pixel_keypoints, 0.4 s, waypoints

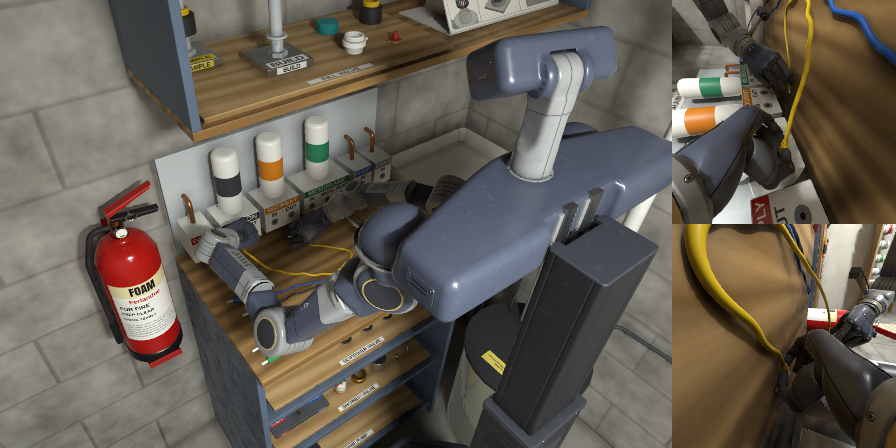R -121 47 1548, -64 27 72, -52 54 -66, 1, tips 18 35 105, 18 59 107, 6 43 71, -10 40 63, -21 39 57. L -268 51 1431, -42 13 90, -83 36 -44, 3, tips 18 -33 107, 19 -57 108, 6 -46 62, -10 -44 56, -22 -42 51. Base. Camera 1040, 1 -76 -65

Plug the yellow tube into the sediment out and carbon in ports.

R483507501460521500458525503t502520488i504480488m500500495r500500495l500500496 L413519500399528501403524499t501488494i503513492m500500500r500500500l500500500 B500500500
